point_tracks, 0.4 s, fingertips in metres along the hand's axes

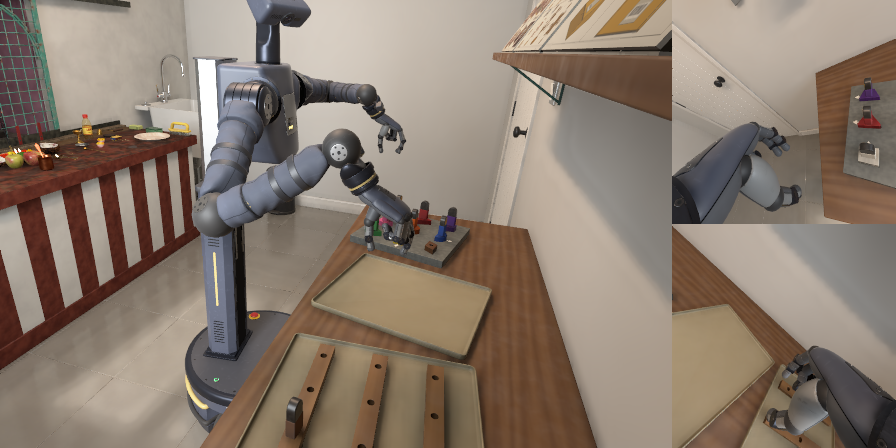R 105 47 871, -6 92 38, 99 11 -13, 32, tips 15 14 124, 15 79 126, 6 44 74, -10 40 66, -21 39 59. L 203 -280 1618, -5 92 39, -97 4 -23, 51, tips 15 -13 124, 24 -79 125, 6 -80 125, -10 -40 66, -21 -39 60. Base. Camera 597, 5 -92 -39
0: (393.2, 189.6, 0.825)
1: (374.0, 244.4, 0.874)
2: (399.8, 247.5, 0.868)
3 thumb: (0.015, 0.014, 0.124)
4 index: (0.015, 0.079, 0.126)
5 middle: (0.006, 0.044, 0.074)
6 ring: (-0.010, 0.040, 0.066)
7 little: (-0.021, 0.039, 0.059)
10: (392.4, 116.2, 1.572)
11: (380.1, 148.6, 1.610)
12: (397.9, 148.6, 1.626)
13 thumb: (0.015, -0.013, 0.124)
14 index: (0.024, -0.079, 0.125)
15 middle: (0.006, -0.080, 0.125)
16 ring: (-0.010, -0.040, 0.066)
17 little: (-0.021, -0.039, 0.060)
base: (0.000, 0.000, 0.000)

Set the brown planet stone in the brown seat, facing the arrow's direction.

0: (392.2, 190.1, 0.820)
1: (372.8, 245.0, 0.870)
2: (398.8, 248.6, 0.861)
4 index: (0.015, 0.080, 0.126)
5 middle: (0.006, 0.044, 0.075)
6 ring: (-0.010, 0.040, 0.067)
7 little: (-0.021, 0.039, 0.060)
10: (392.4, 116.2, 1.572)
11: (380.0, 148.6, 1.610)
12: (398.0, 148.6, 1.626)
13 thumb: (0.015, -0.014, 0.124)
14 index: (0.024, -0.080, 0.125)
16 ring: (-0.010, -0.040, 0.065)
